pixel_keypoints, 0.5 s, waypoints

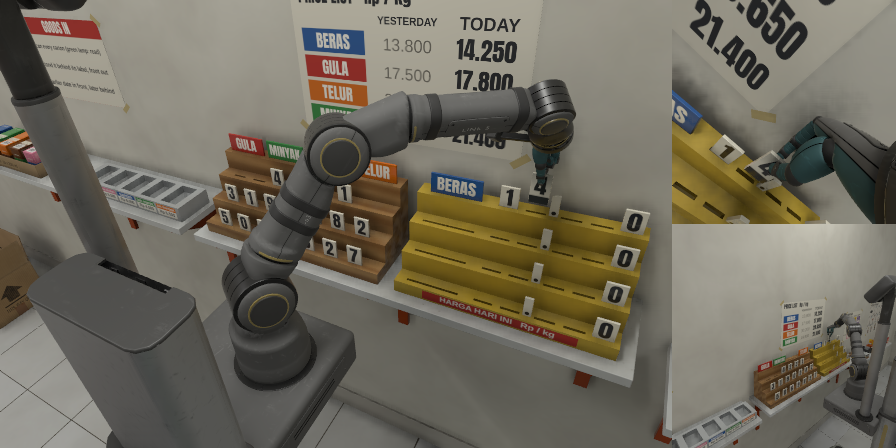R 380 -87 887, 13 78 62, 56 -57 60, 0, tips 13 30 104, 14 45 106, 5 37 60. Base. Camera 1585, -9 -81 -57

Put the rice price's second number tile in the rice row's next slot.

R713343503702435504705427504t500502500i500498499m500500500 B500500500
